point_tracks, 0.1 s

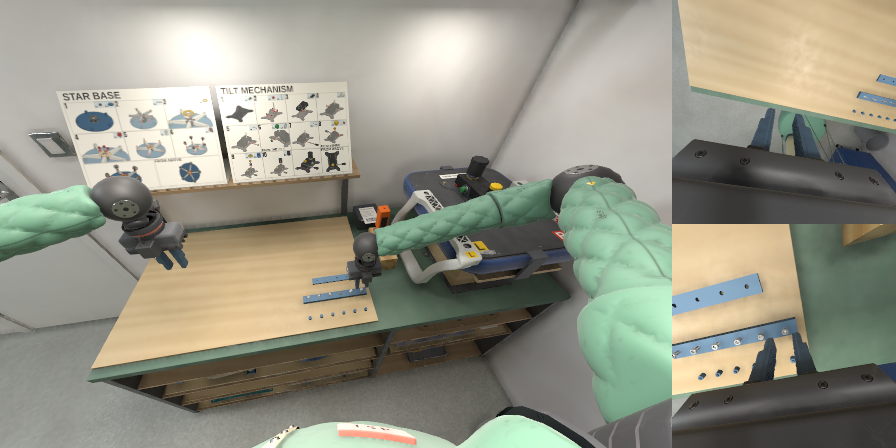R 94 220 816, 0 73 69, 99 -11 12, 24. L -415 102 581, 0 73 69, 99 -11 12, 26. Base. Head -6 43. Camera 1533, 0 -73 -69
0: (363.8, 263.5, 0.734)
1: (354.9, 284.1, 0.813)
2: (366.6, 282.4, 0.819)
10: (148.4, 229.7, 0.498)
11: (184.3, 261.2, 0.584)
12: (165.4, 263.5, 0.578)
base: (0.000, 0.000, 0.000)
head: (-0.100, 0.749)

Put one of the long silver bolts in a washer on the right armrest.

0: (363.9, 263.4, 0.734)
1: (355.0, 284.1, 0.814)
2: (366.7, 282.4, 0.819)
10: (148.1, 229.9, 0.498)
11: (183.9, 261.5, 0.583)
12: (164.9, 263.8, 0.578)
